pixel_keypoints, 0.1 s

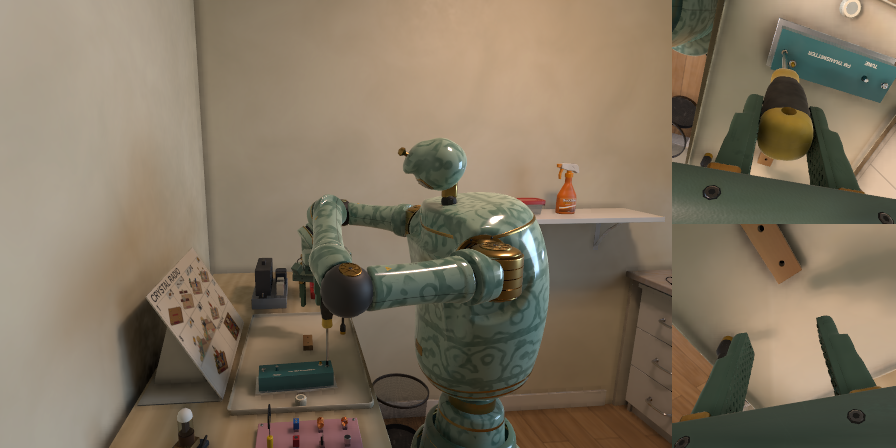R -70 239 1274, 0 98 20, -97 -5 24, 48. L -22 181 1019, 0 98 19, -97 4 -22, 32. Base. Camera 605, 0 -98 -20

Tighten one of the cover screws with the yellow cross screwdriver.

R476559500 L490541500480613502498612500
